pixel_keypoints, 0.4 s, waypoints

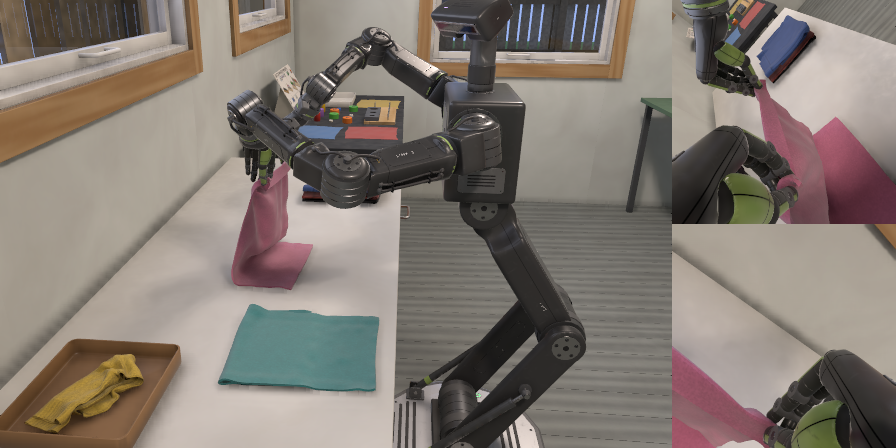R -141 -181 1660, 1 91 42, -97 -9 22, 0, tips 17 35 124, 22 51 126, 5 44 124, -13 47 122, -28 49 109. L -178 -105 1456, -10 91 39, -19 37 -91, 0, tips 18 -50 122, 22 -66 125, 5 -63 125, -13 -59 122, -27 -62 109. Base. Camera 1534, 0 -93 -38

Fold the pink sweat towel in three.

R443331498450396498443395498t503537481i497477488m500493496r500500500l500500500 L426355497422428497425425497t502473483i499520493m500510496l500500500 B500500500
